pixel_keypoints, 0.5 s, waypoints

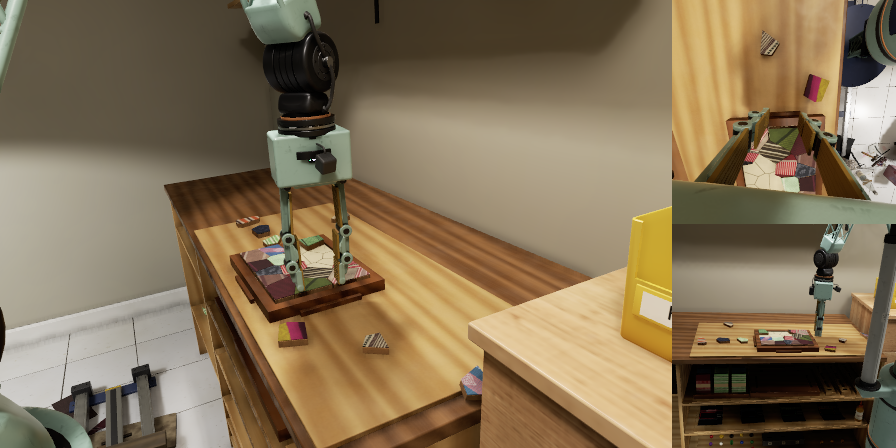R -29 81 805, 7 94 34, -97 14 -22, 58. Base. Camera 1230, -7 -94 -33

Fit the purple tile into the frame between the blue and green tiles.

R477469502504563501460574502 B501491500
